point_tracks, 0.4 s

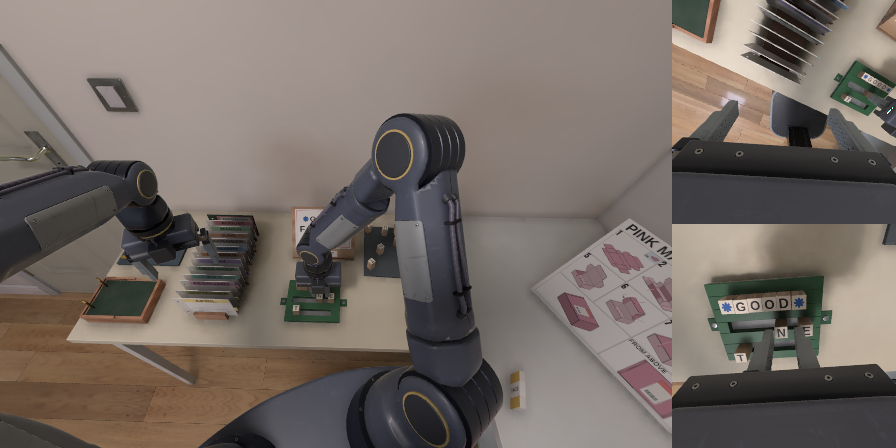R -43 187 773, 0 65 76, 100 0 0, 25. L -314 86 583, 0 65 76, 94 -25 22, 110. Base. Camera 776, 0 -65 -76
0: (317.4, 268.2, 0.681)
1: (311.4, 291.1, 0.773)
2: (327.7, 291.1, 0.773)
10: (155.5, 227.5, 0.491)
11: (216.0, 255.5, 0.597)
12: (149.6, 273.5, 0.569)
base: (0.000, 0.000, 0.000)

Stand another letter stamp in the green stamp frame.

0: (339.2, 244.6, 0.713)
1: (331.5, 271.8, 0.799)
2: (346.0, 266.7, 0.810)
10: (155.8, 227.4, 0.492)
11: (216.1, 255.4, 0.597)
12: (149.7, 273.3, 0.569)
